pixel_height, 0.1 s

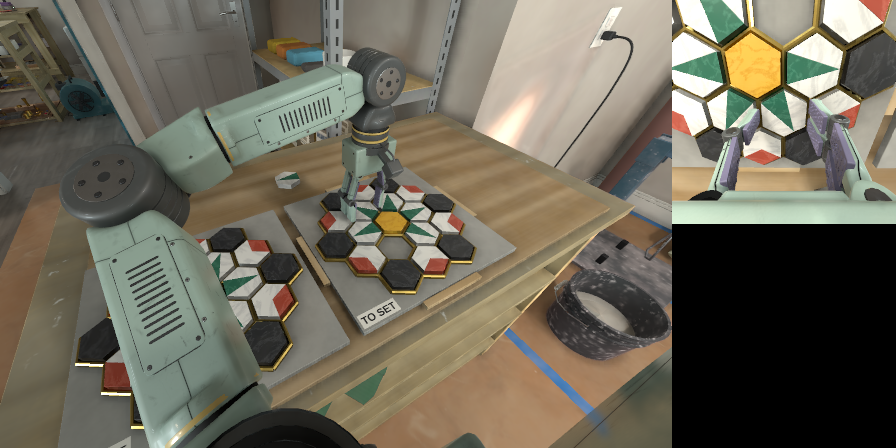R 59 365 446, 0 100 1, -88 1 -48, 62. Base. Head -26 43. Camera 418, 0 69 73, 100 0 0

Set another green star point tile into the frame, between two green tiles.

R362200061500500500501 B500500500 E501500
